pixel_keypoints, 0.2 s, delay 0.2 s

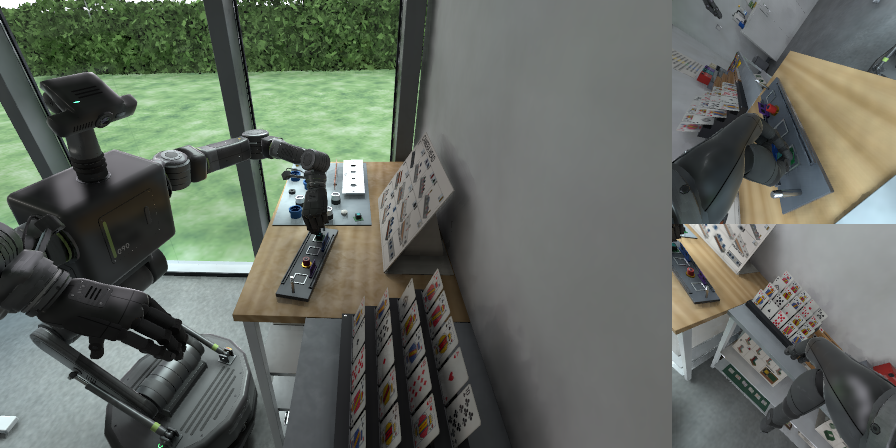R -289 178 507, 4 83 55, 99 -12 12, 96, tips 15 -12 123, 21 106 124, 4 106 125, -13 107 122, -28 104 102. L -61 27 1085, 20 86 48, 22 -51 83, 0, tips 11 -40 121, 19 -45 120, 6 -45 63, -10 -43 56, -22 -42 51. Base. Camera 654, -3 -83 -55

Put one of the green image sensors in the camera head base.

R273591499263690500346672500 L470461502481508505478515498t504512502i497479505m500500509r500502506l501502505 B500500499
